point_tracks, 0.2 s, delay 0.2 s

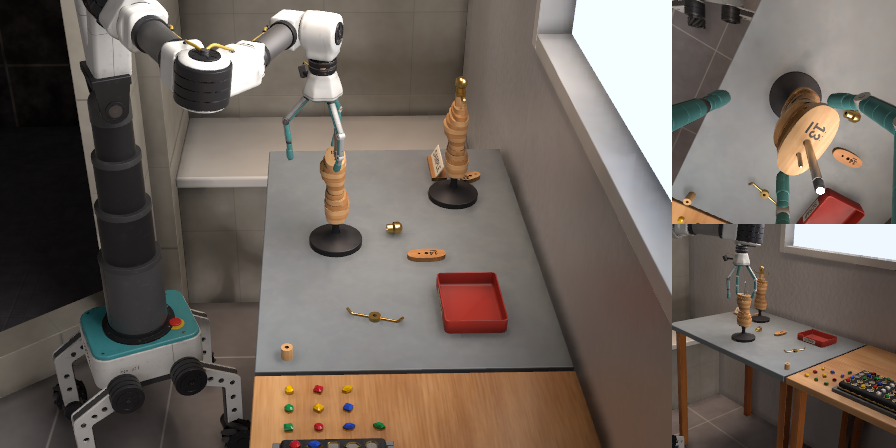R -31 -153 2176, -1 84 55, 100 -1 4, 113, tips 0 -69 200, 52 28 200, -53 29 199. Base. Camera 1285, 0 -84 -54
0: (321.5, 105.1, 2.110)
1: (291.2, 154.2, 2.173)
2: (351.2, 153.8, 2.178)
3: (0.000, -0.069, 0.200)
4: (0.052, 0.028, 0.200)
5: (-0.053, 0.029, 0.199)
base: (0.000, 0.000, 0.000)

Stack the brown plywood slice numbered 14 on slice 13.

0: (327.0, 85.5, 2.084)
1: (294.7, 134.1, 2.154)
2: (358.5, 137.0, 2.146)
3: (0.000, -0.067, 0.200)
4: (0.057, 0.032, 0.200)
5: (-0.058, 0.033, 0.199)
